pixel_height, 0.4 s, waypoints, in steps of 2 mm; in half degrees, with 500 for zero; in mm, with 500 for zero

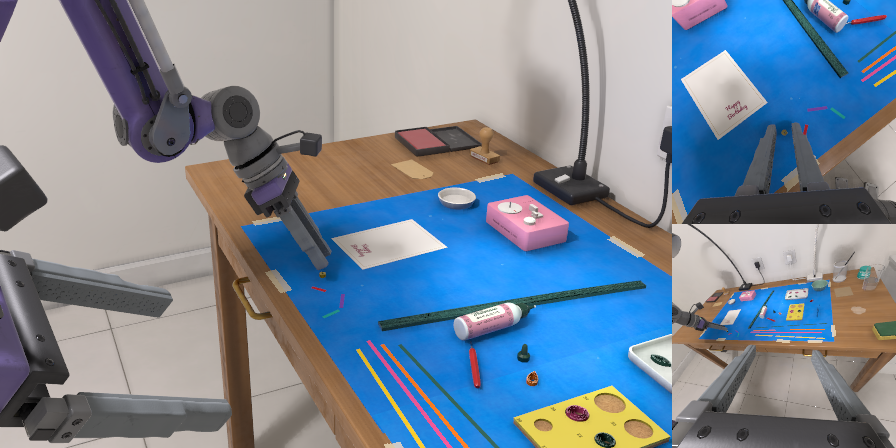R -96 287 376, 61 54 58, 50 31 -81, 80. L -22 551 954, 51 86 -6, -13 0 -99, 22. Camera 1339, 0 47 88, 100 0 0

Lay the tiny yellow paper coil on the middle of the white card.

R176354526 L321266383
